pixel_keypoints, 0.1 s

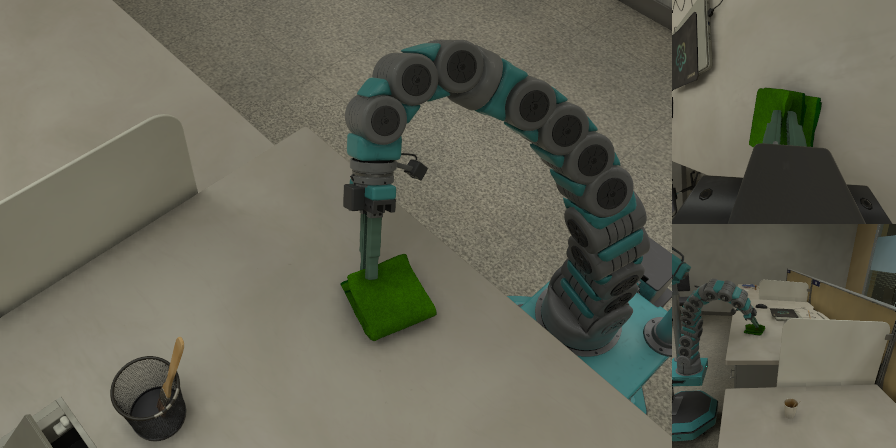R 51 71 1114, -3 97 24, -42 -23 88, 7. Camera 1851, 1 -59 -81

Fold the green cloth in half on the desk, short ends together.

R534451507535567504529562501
